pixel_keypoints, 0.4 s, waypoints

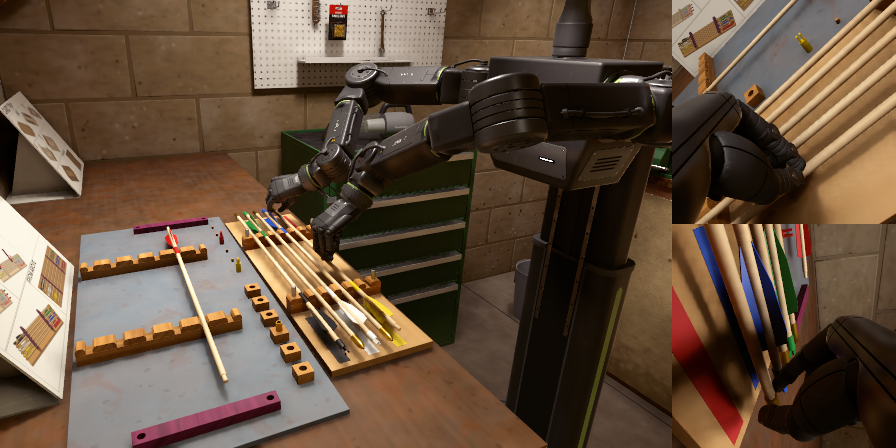R -151 -37 1201, -37 51 78, -89 3 -45, 6, tips 13 25 105, 14 51 106, 5 37 57, -8 34 51, -18 34 46. L -17 62 938, -2 93 36, 90 -14 41, 0, tips 13 -36 104, 19 -43 105, 5 -36 102, -8 -34 51, -18 -34 47. Base. Camera 445, 1 -93 -36

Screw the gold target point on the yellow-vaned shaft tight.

R451421497446465498433466496t500494500i499508500m500499503r500499503l500499503 L491471507497555507485558505t501493498i499504499m500498502r500500499l500500500 B500500500
